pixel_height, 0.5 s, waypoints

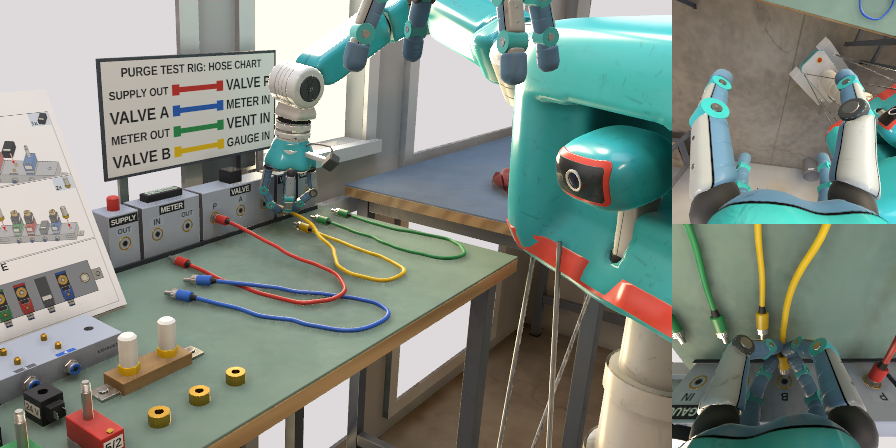R -73 349 1154, -6 100 6, -99 -6 -11, 11, tips 0 -11 120, 6 0 117, 0 14 121, -16 0 121. L 84 35 493, 0 100 0, -31 0 95, 126, tips 0 73 123, 73 0 123, 0 -73 123, -73 0 123. Base. Camera 392, 1 31 95, 100 -3 0

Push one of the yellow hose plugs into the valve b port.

R280206045499503501489t500514491i484500489m500473482r528500482 L455054357 B500500500
